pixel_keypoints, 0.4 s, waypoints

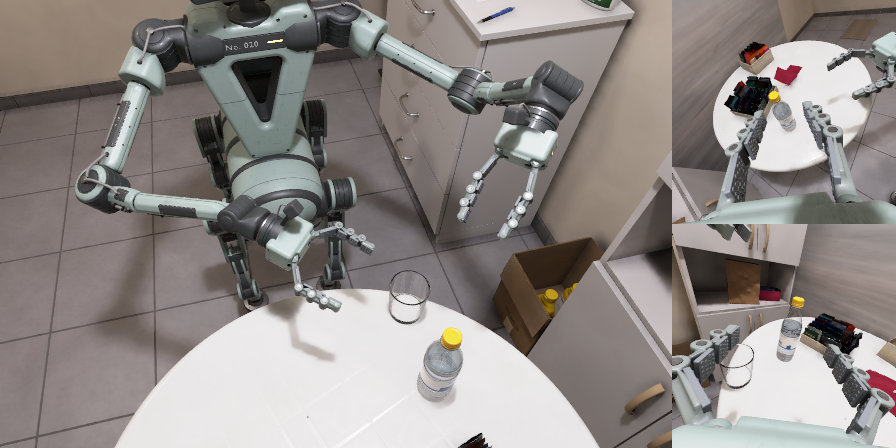R 37 94 863, 87 46 -15, -47 71 -52, 116. L 237 -7 789, -47 88 -2, -80 -41 44, 56. Camera 1659, -1 -62 -78

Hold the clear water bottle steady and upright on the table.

R512599519586614509547703512 L676501475616584482661621488
